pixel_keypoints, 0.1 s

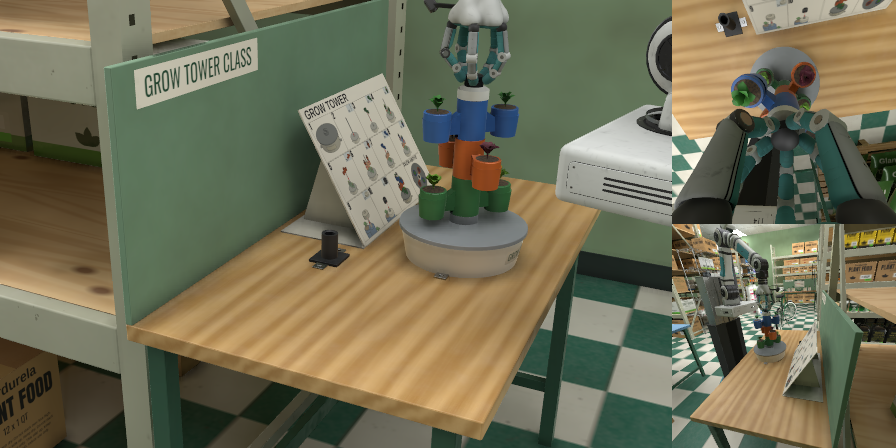R 251 -271 1506, -1 93 37, 100 1 2, 30, tips 0 -22 146, 21 -11 147, 17 18 147, -11 21 146, -22 -4 147. Base. Camera 655, 2 -93 -37

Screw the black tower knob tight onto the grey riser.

R641174501624275501649275501t500501500i501501500m500501499r501499499l501500499 B500500500
